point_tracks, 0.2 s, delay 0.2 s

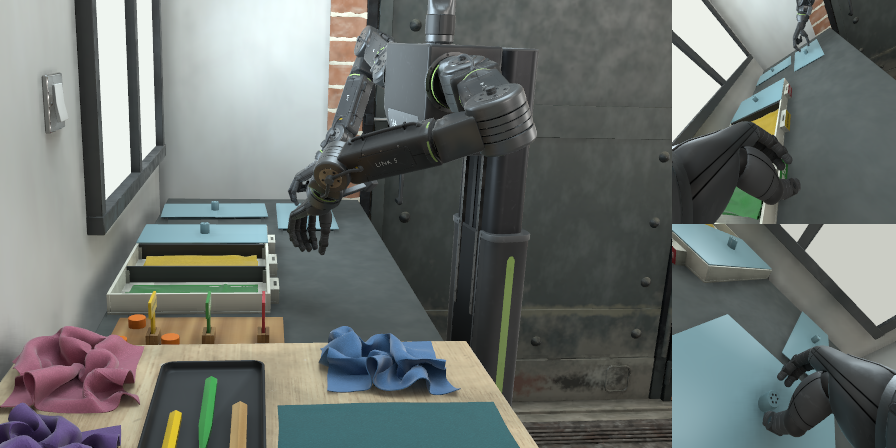R -85 -64 2063, -3 97 24, -99 0 -11, 40, tips 13 13 104, 20 66 105, 5 66 106, -8 34 55, -18 33 50. L -36 44 1396, 4 95 29, 56 22 -80, 18, tips 13 -24 104, 17 -55 105, 4 -55 105, -11 -55 102, -23 -56 92. Base. Camera 501, 3 -97 -25
0: (305.9, 158.6, 2.034)
1: (315.4, 200.5, 2.067)
2: (294.4, 200.3, 2.060)
3: (0.013, 0.013, 0.104)
4: (0.020, 0.066, 0.105)
5: (0.005, 0.066, 0.106)
6: (-0.008, 0.034, 0.055)
7: (-0.018, 0.033, 0.050)
10: (313.2, 185.1, 1.361)
11: (321.6, 248.2, 1.381)
12: (310.8, 243.2, 1.412)
13: (0.013, -0.024, 0.104)
14: (0.017, -0.055, 0.105)
15: (0.004, -0.055, 0.105)
16: (-0.011, -0.055, 0.102)
17: (-0.023, -0.056, 0.092)
base: (0.000, 0.000, 0.000)

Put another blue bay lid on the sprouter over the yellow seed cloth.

0: (305.9, 167.4, 2.041)
1: (315.5, 209.0, 2.074)
2: (294.5, 208.9, 2.067)
10: (313.1, 185.2, 1.361)
11: (321.5, 248.3, 1.381)
12: (310.8, 243.3, 1.412)
15: (0.004, -0.055, 0.106)
16: (-0.011, -0.054, 0.102)
17: (-0.023, -0.056, 0.091)
